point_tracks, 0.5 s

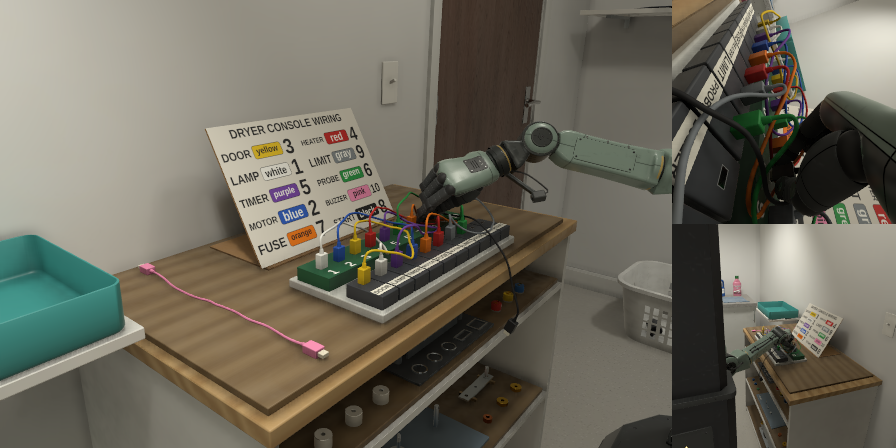R 187 -18 1130, -57 62 54, -73 -9 -68, 0, tips 12 46 146, 22 74 150, 9 54 76, -13 51 68. Base. Camera 1267, 0 -95 -32
0: (467.1, 175.8, 1.065)
1: (429.1, 215.0, 1.137)
2: (423.1, 214.0, 1.123)
3: (0.012, 0.046, 0.146)
4: (0.022, 0.074, 0.150)
5: (0.009, 0.054, 0.076)
6: (-0.013, 0.051, 0.068)
base: (0.000, 0.000, 0.000)

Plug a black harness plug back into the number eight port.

0: (466.5, 183.8, 1.074)
1: (428.7, 222.6, 1.144)
2: (422.7, 221.6, 1.130)
3: (0.023, 0.075, 0.134)
4: (0.027, 0.040, 0.135)
5: (0.009, 0.054, 0.077)
